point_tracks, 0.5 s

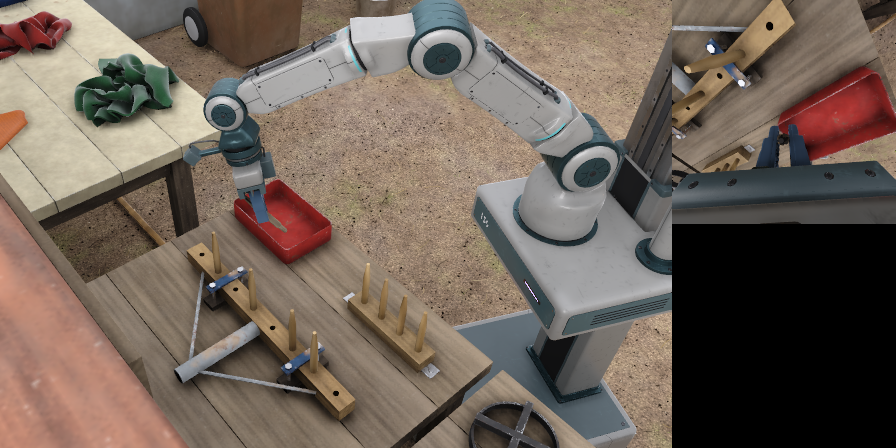R -137 -21 1229, 18 79 59, -15 -57 80, 11. Camera 963, 4 -72 -69
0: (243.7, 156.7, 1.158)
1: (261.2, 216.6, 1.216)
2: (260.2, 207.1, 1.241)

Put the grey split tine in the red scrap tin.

0: (236.5, 150.3, 1.196)
1: (269.3, 203.3, 1.250)
2: (271.1, 196.9, 1.266)
